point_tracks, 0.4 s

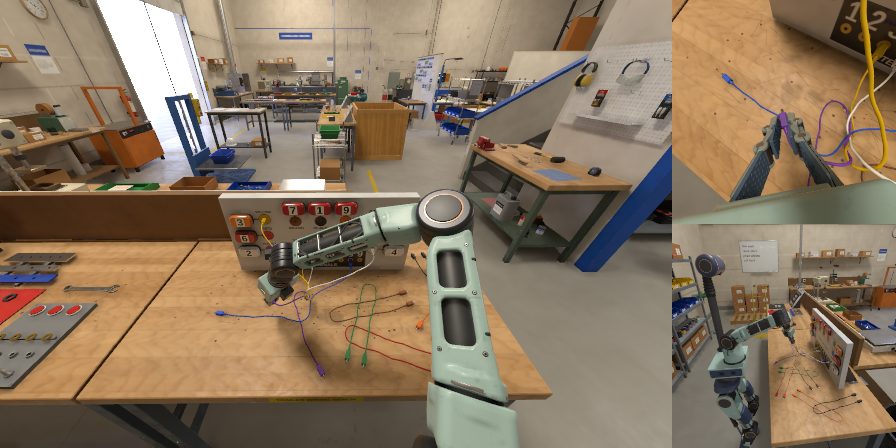R -210 246 739, -32 57 75, 68 -42 60, 13. Base. Head 0 34. Camera 728, 0 -83 -56
0: (275.9, 284.2, 0.649)
1: (267.2, 300.6, 0.729)
2: (275.7, 294.4, 0.749)
base: (0.000, 0.000, 0.000)
head: (0.000, 0.595)

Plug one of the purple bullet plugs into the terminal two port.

0: (274.0, 283.7, 0.680)
1: (273.7, 285.9, 0.790)
2: (279.4, 284.5, 0.795)
